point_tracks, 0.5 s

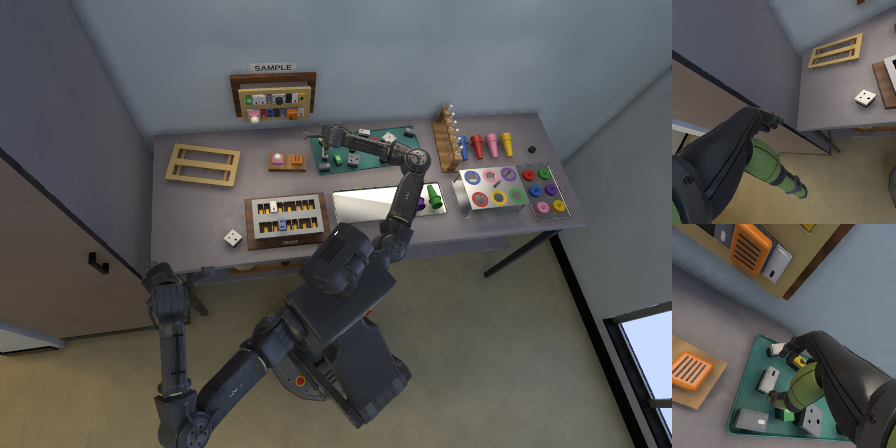R -41 -315 1582, -11 42 90, 0 -91 42, 55, tips 15 12 124, 23 82 125, 6 82 125, -10 40 66, -21 39 60. L -435 164 1060, -11 42 90, 63 73 -27, 96, tips 15 12 123, 21 -106 124, 4 -106 125, -13 -107 122, -28 -104 102. Base. Camera 1377, 11 -42 -90
0: (327.5, 125.5, 1.474)
1: (324.6, 152.4, 1.566)
2: (324.8, 137.0, 1.598)
3: (0.015, 0.012, 0.124)
4: (0.023, 0.082, 0.125)
5: (0.006, 0.082, 0.125)
6: (-0.010, 0.040, 0.066)
7: (-0.021, 0.039, 0.060)
10: (160.6, 269.8, 0.952)
11: (184.9, 300.7, 1.045)
12: (162.4, 267.4, 1.075)
13: (0.015, 0.012, 0.123)
14: (0.021, -0.106, 0.124)
15: (0.004, -0.106, 0.125)
16: (-0.013, -0.107, 0.122)
17: (-0.028, -0.104, 0.102)
base: (0.000, 0.000, 0.000)

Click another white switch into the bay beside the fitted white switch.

0: (327.2, 131.3, 1.502)
1: (324.6, 157.4, 1.594)
2: (325.0, 142.2, 1.626)
3: (0.015, 0.011, 0.124)
4: (0.023, 0.083, 0.125)
6: (-0.010, 0.040, 0.065)
7: (-0.021, 0.039, 0.059)
10: (160.6, 269.8, 0.952)
11: (184.8, 300.7, 1.045)
12: (162.4, 267.4, 1.075)
